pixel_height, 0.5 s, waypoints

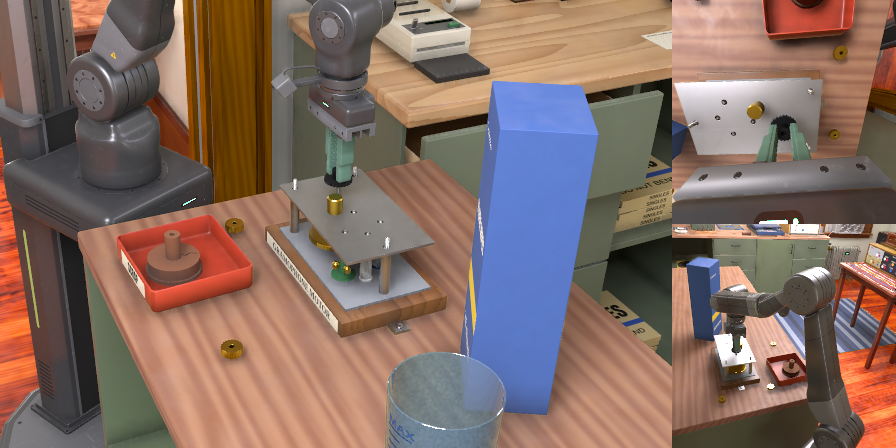R 26 702 1295, 0 100 0, -49 0 87, 17. Base. Camera 850, 2 52 85, 100 -3 0

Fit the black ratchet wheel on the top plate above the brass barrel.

R338172143500500500483
